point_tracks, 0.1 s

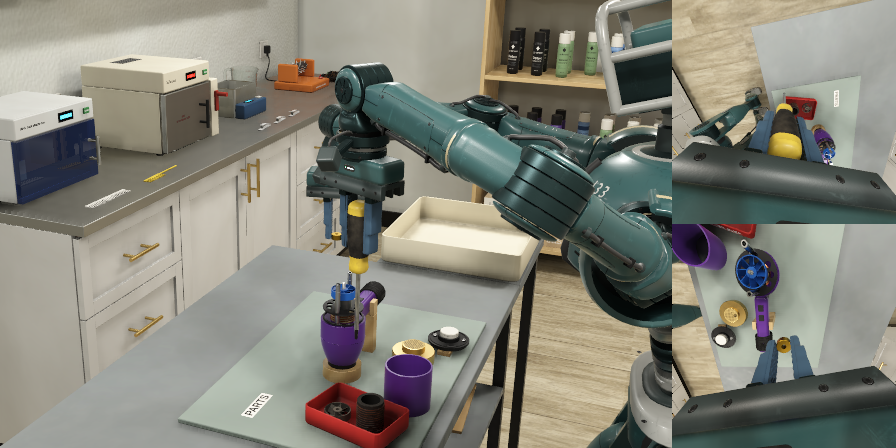R 1 15 1608, -2 94 33, -99 -7 12, 19. L 32 23 1164, -2 95 33, -71 -24 66, 29. Base. Camera 1622, 2 -94 -33
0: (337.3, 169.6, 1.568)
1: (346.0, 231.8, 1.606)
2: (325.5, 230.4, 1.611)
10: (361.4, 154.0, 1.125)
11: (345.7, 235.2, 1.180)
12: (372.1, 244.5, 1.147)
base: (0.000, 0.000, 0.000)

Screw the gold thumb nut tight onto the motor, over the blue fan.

0: (339.2, 172.5, 1.551)
1: (342.8, 234.2, 1.593)
2: (332.3, 235.0, 1.588)
10: (361.5, 153.8, 1.124)
11: (353.2, 237.6, 1.170)
12: (364.5, 241.6, 1.156)
